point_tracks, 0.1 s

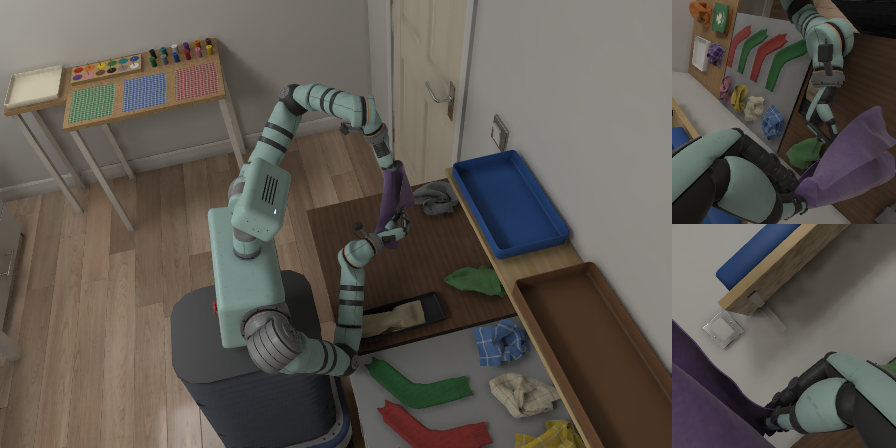R 193 -30 1645, 29 -75 60, 95 17 -25, 0, tips 13 36 106, 19 42 106, 3 40 106. L 154 -167 1522, 42 11 90, -27 -93 24, 0, tips 13 -29 105, 18 -40 105, 6 -41 106. Base. Camera 2262, -9 -64 -76
0: (390.7, 243.9, 1.573)
1: (396.6, 212.2, 1.647)
2: (403.3, 213.3, 1.642)
3: (0.013, 0.036, 0.106)
4: (0.019, 0.042, 0.106)
5: (0.003, 0.040, 0.106)
10: (376.0, 152.4, 1.414)
11: (390.1, 159.0, 1.524)
12: (392.3, 165.6, 1.520)
13: (0.013, -0.029, 0.105)
14: (0.018, -0.040, 0.105)
15: (0.006, -0.041, 0.106)
base: (0.000, 0.000, 0.000)

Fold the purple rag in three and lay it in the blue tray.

0: (392.2, 244.1, 1.562)
1: (397.3, 213.3, 1.641)
2: (404.0, 214.3, 1.636)
3: (0.015, 0.061, 0.095)
4: (0.016, 0.026, 0.098)
5: (0.004, 0.031, 0.101)
10: (374.9, 152.5, 1.415)
11: (390.4, 158.8, 1.524)
12: (392.3, 165.4, 1.520)
13: (0.015, -0.053, 0.095)
14: (0.016, -0.027, 0.098)
15: (0.004, -0.033, 0.101)
